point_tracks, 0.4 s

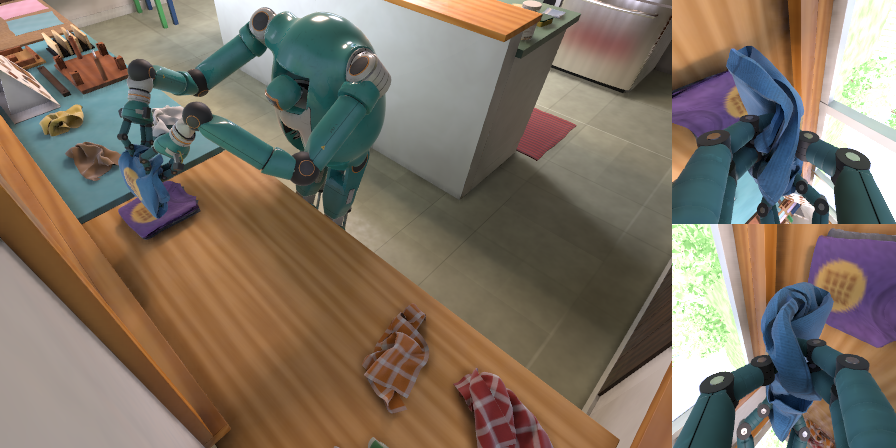R -592 -209 1175, -11 99 5, 44 0 90, 0, tips 0 -5 141, 12 11 146, -12 7 145. L -513 -147 1117, -71 53 47, -63 -16 -76, 1, tips 0 7 142, 12 -13 146, -12 -9 145. Base. Camera 1761, 0 -67 -74
0: (137.0, 110.7, 1.169)
1: (130.3, 151.3, 1.166)
2: (136.4, 152.4, 1.184)
3: (0.000, -0.005, 0.141)
4: (0.012, 0.011, 0.146)
5: (-0.012, 0.007, 0.145)
10: (173.1, 143.7, 1.060)
11: (147.2, 169.5, 1.109)
12: (154.6, 171.4, 1.125)
13: (0.000, 0.007, 0.142)
14: (0.012, -0.013, 0.146)
15: (-0.012, -0.009, 0.145)
base: (0.000, 0.000, 0.000)

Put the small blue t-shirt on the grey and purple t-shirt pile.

0: (120.7, 114.0, 1.167)
1: (112.0, 154.1, 1.158)
2: (118.2, 155.5, 1.176)
3: (0.000, 0.015, 0.129)
4: (0.012, -0.010, 0.135)
5: (-0.012, -0.011, 0.135)
10: (156.1, 147.3, 1.059)
11: (128.8, 172.2, 1.103)
12: (136.0, 174.4, 1.118)
13: (0.000, -0.013, 0.129)
14: (0.012, 0.009, 0.136)
15: (-0.012, 0.009, 0.136)
base: (0.000, 0.000, -0.001)
